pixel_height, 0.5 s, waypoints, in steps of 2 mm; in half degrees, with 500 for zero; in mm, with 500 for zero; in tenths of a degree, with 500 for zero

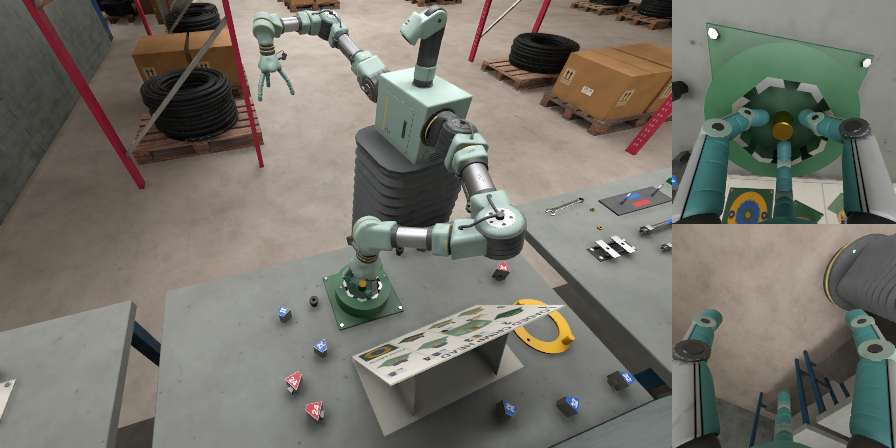R -270 549 1306, 0 100 0, 42 0 -91, 142, tips 0 -82 147, 71 41 147, -71 41 147. L 81 791 494, -1 100 3, 55 -2 84, 40, tips 0 28 146, 24 -14 146, -25 -14 147. Base. Camera 1702, 0 73 69, 100 0 0

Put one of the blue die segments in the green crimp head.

R273090577500500500500 L363276475500500500499t500501500i500500500m500500499 B500500500
